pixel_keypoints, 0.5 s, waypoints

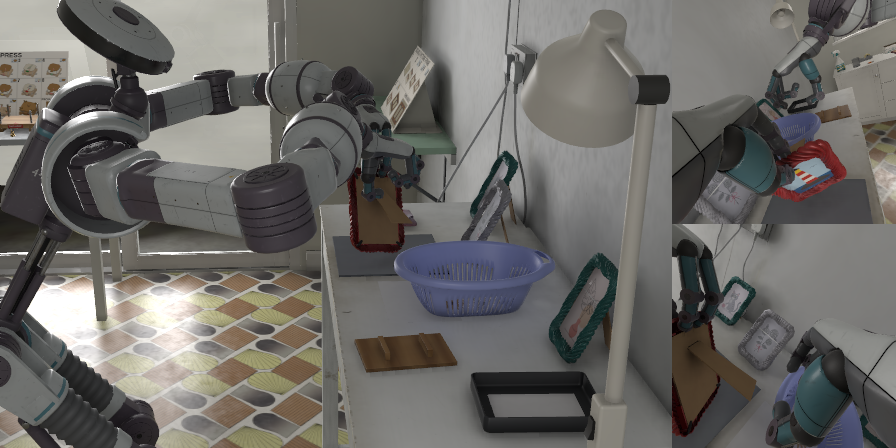R 124 -64 1994, 15 85 51, 90 -33 28, 29, tips 24 24 133, 25 92 135, 9 55 92. L 85 -125 2178, 3 100 -9, -49 9 87, 4, tips 22 -47 153, 30 -69 154, 6 -73 155. Base. Camera 827, 0 -94 -34

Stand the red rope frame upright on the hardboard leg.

R558394456564478455580464457t500499500i500500500m500500500 L546330484539408492545408496t503473489i499517493m500510495 B500500500
